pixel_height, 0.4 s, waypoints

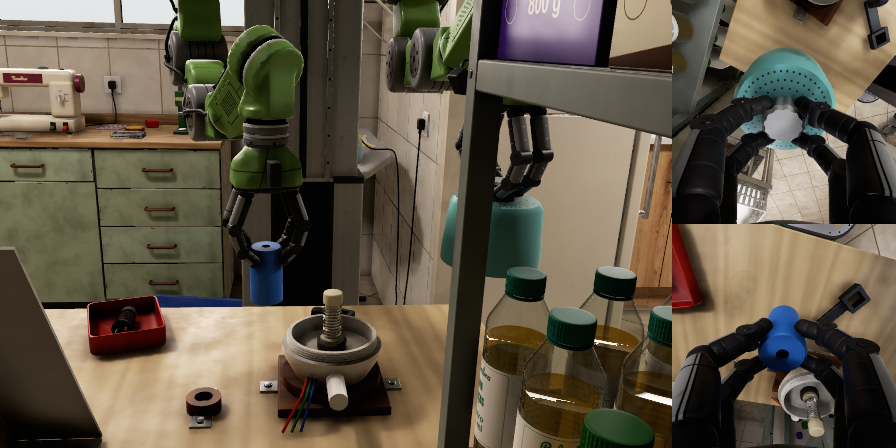R -89 278 809, 0 100 0, 94 0 33, 19, tips 20 -17 145, 18 17 145, -18 20 146, -18 -21 146. L 200 158 728, 0 100 0, -53 0 85, 18, tips 18 16 146, 18 -18 146, -18 -15 146, -18 13 145. Base. Camera 409, 1 28 96, 100 -2 0

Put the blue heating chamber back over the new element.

R273246145500500500485t497524488i502464480m502460478r502540478 L498183252500500500485t497472484i506539476m506536479r506468481 B500500500
